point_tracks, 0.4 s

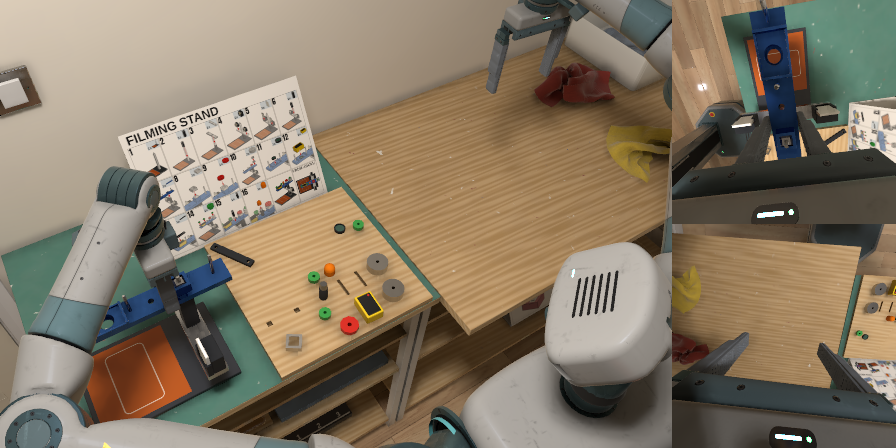R 385 -308 1283, -2 65 76, -90 33 -30, 128. L -298 122 1066, -1 64 77, -52 -66 54, 48. Camera 1123, 2 -64 -76
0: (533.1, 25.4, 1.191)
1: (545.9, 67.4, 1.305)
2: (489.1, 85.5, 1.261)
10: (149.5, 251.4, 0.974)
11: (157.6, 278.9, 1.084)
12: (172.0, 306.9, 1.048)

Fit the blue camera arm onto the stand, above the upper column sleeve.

0: (533.1, 25.4, 1.191)
1: (545.9, 67.4, 1.305)
2: (489.2, 85.6, 1.261)
10: (151.1, 256.1, 0.983)
11: (159.7, 285.0, 1.091)
12: (172.0, 308.8, 1.060)
